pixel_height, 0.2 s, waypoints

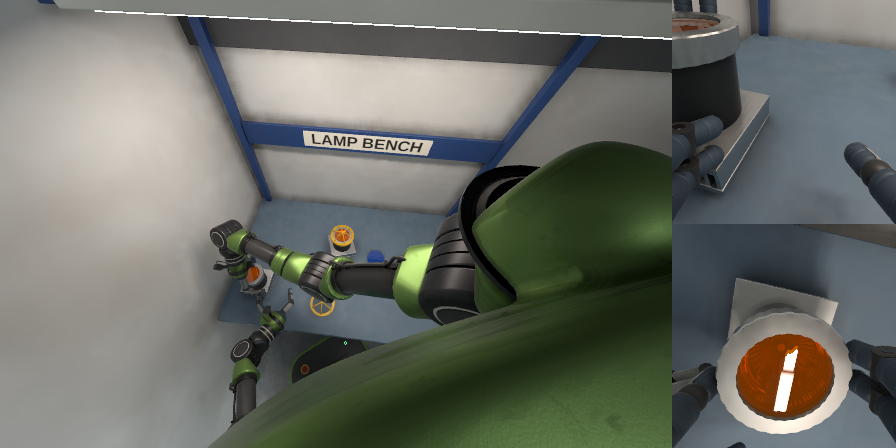R -327 835 290, -2 100 9, -15 -9 98, 84, tips 0 -51 145, 12 50 147, -12 51 146. L -234 898 237, -10 32 94, 100 4 9, 86, tips 0 52 146, 12 -51 146, -12 -51 147. Base. Camera 953, 0 85 53, 100 0 0

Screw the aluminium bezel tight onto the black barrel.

R250273118500565501485t500525498i500482499m500479499 L277293046497499495486t500500500i500500500m500514500 B500500500
